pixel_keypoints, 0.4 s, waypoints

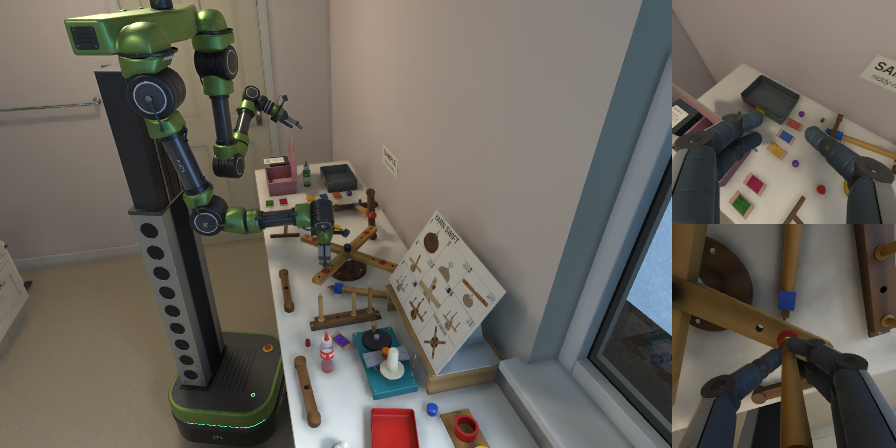R -36 124 1468, 2 86 51, -4 51 -86, 2, tips 0 -9 145, 12 11 146, -12 10 146. L -185 -450 1902, 58 28 77, 67 37 -64, 42, tips 0 30 145, 12 -29 147, -12 -29 147. Base. Camera 996, -2 -86 -51

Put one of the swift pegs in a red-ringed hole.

R487514500489554500489557506t500508497i500491496m500493497 L441332500t500500500i500500500m500500500 B500500500
